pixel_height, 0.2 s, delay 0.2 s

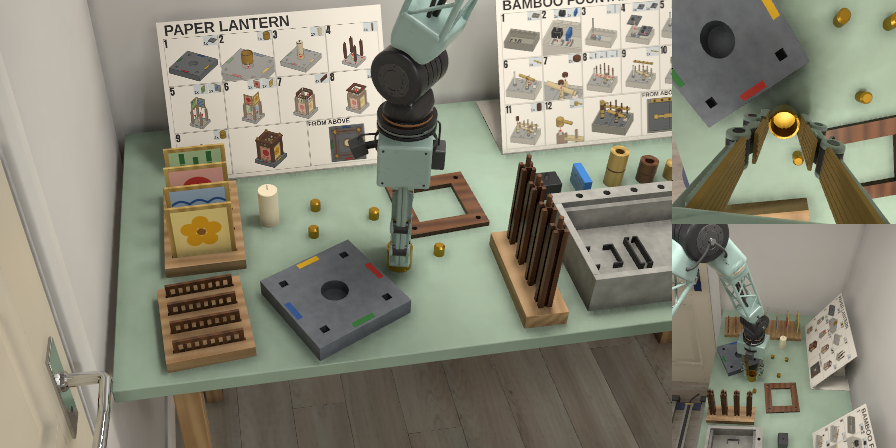R 100 970 1055, 0 100 0, 11 0 99, 43. Base. Camera 1019, -1 66 75, 100 1 0

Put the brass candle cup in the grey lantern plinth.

R398234069500500500486 B500500500
